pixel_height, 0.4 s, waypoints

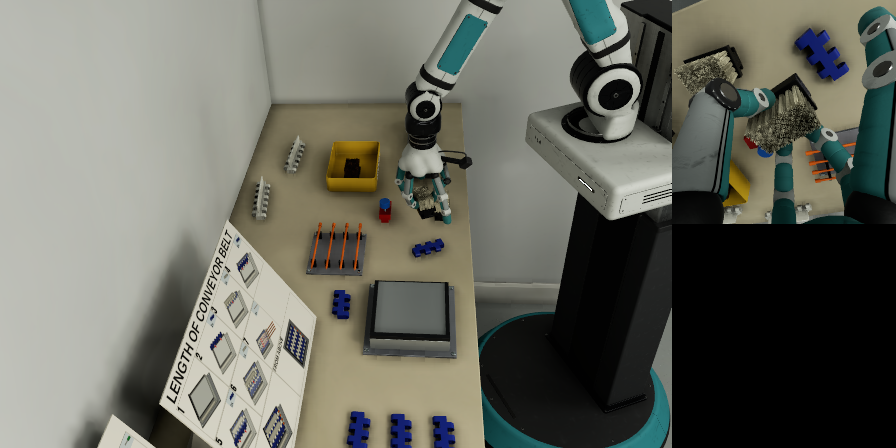R 135 952 1269, 0 100 0, -98 0 -22, 32, tips 0 -27 146, 90 -30 144, 13 18 146, -14 18 147, -89 -29 145. Base. Camera 1056, -4 62 78, 100 6 0

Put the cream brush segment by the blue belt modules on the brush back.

R419171105501528499485t500522488i500500500m502483493r501480491l500500500 B500500500
